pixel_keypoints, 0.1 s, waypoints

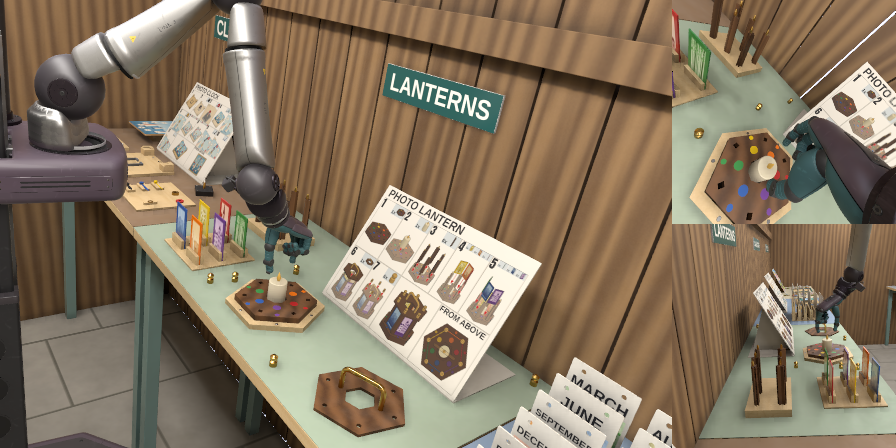R -116 82 1192, -14 91 39, 61 -24 76, 37, tips 15 11 124, 15 82 125, 6 44 74, -10 40 66, -21 39 60. Base. Camera 646, 16 -92 -37

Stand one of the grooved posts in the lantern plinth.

R451478499436560499454549500t500500500i500500500m500500500r500500500l500500500 B500500500
